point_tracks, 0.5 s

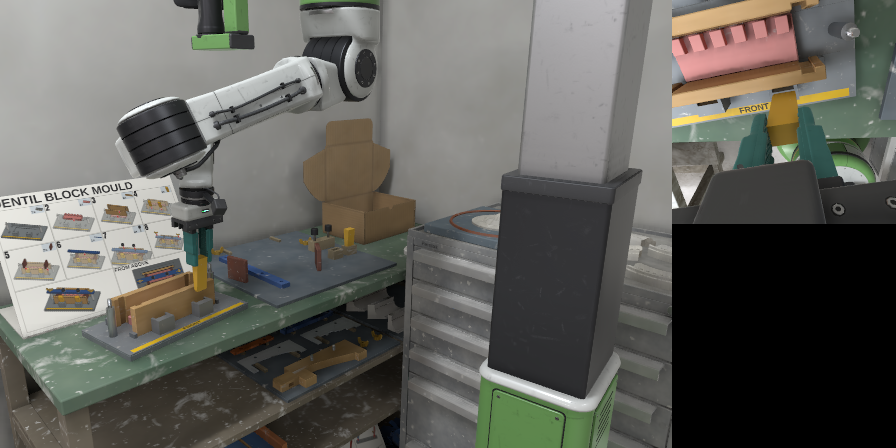R -289 70 1137, -4 95 30, 60 -21 77, 25. Base. Camera 515, 0 -96 -27
0: (196.2, 201.5, 1.101)
1: (189.4, 259.3, 1.120)
2: (206.3, 253.8, 1.154)
base: (0.000, 0.000, 0.000)

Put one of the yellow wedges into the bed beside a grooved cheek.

0: (196.3, 208.8, 1.105)
1: (194.1, 264.7, 1.133)
2: (201.7, 262.1, 1.148)
